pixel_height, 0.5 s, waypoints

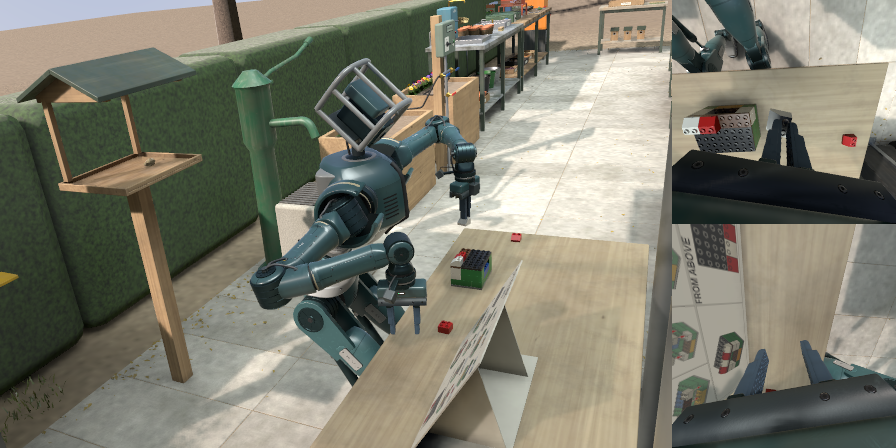R 84 781 1227, 1 100 0, -99 1 16, 46. L 347 757 1836, -1 100 1, 68 0 74, 9. Base. Camera 917, -4 38 93, 99 10 0

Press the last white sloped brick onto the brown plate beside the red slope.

R404327136 L464220173498606500491 B500500500
